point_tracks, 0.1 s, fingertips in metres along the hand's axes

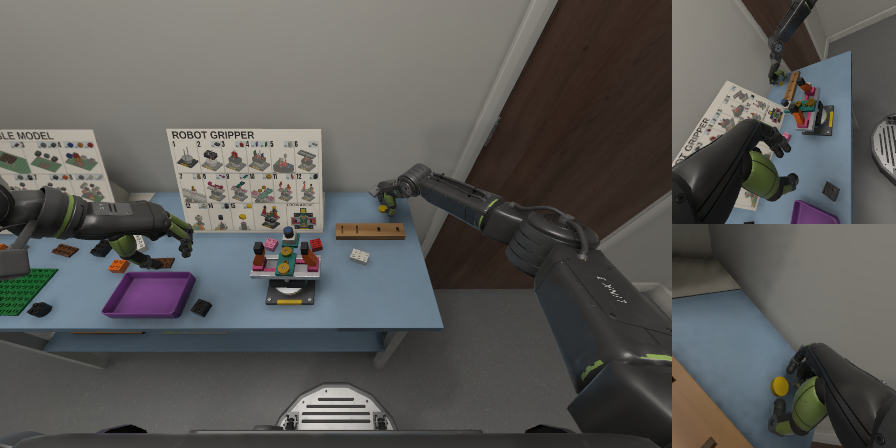R 161 -54 805, 2 65 76, -27 -73 63, 25, tips 17 19 106, 16 74 107, 6 44 75, -10 40 67, -22 40 60. L -302 58 432, 0 65 76, -77 48 -41, 31, tips 15 -24 124, 23 -70 125, 6 -70 125, -10 -41 66, -21 -39 60. Base. Head 0 49. Camera 1403, 0 -66 -75
0: (387.9, 178.7, 0.714)
1: (385.4, 211.5, 0.791)
2: (380.1, 202.4, 0.819)
3 thumb: (0.017, 0.019, 0.106)
4 index: (0.016, 0.074, 0.107)
5 middle: (0.006, 0.044, 0.075)
6 ring: (-0.010, 0.040, 0.067)
7 little: (-0.022, 0.040, 0.060)
10: (124.1, 208.9, 0.341)
11: (153.0, 262.8, 0.421)
12: (183.1, 247.6, 0.443)
13 thumb: (0.015, -0.024, 0.124)
14 index: (0.023, -0.070, 0.125)
15 middle: (0.006, -0.070, 0.125)
16 ring: (-0.010, -0.041, 0.066)
17 little: (-0.021, -0.039, 0.060)
base: (0.000, 0.000, 0.000)
head: (0.000, 0.851)

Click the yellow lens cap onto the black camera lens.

3 thumb: (0.017, 0.020, 0.107)
4 index: (0.016, 0.075, 0.107)
7 little: (-0.021, 0.039, 0.059)
10: (124.3, 208.9, 0.340)
11: (153.1, 263.0, 0.420)
12: (183.3, 247.8, 0.442)
17 little: (-0.021, -0.039, 0.059)
head: (-0.002, 0.850)
